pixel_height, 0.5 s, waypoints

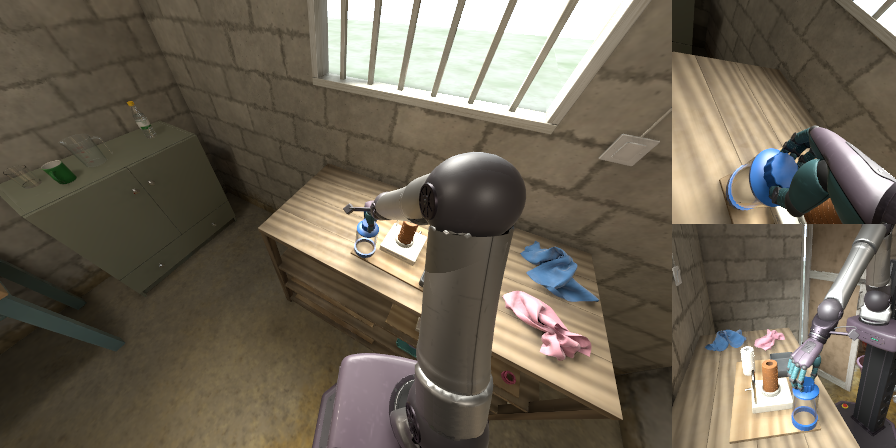R 122 624 550, 0 100 1, -2 -1 100, 41, tips 14 20 124, 21 77 125, 3 76 126, -13 68 122, -28 70 109. Base. Camera 796, 0 75 66, 100 0 0

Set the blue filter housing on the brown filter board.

R368220190500502500531t501479500i500518500m500518500r500522500l500519500
